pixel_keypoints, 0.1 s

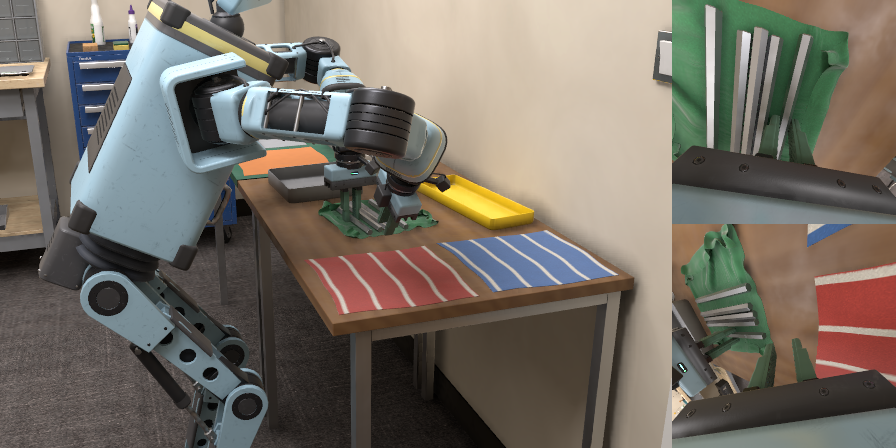R 105 0 1626, -20 63 75, 33 76 -56, 23. L 35 -20 1791, 2 94 33, -92 15 -35, 14. Base. Camera 1381, -1 -94 -34

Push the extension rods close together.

R564441500 L513408500510484501519482498
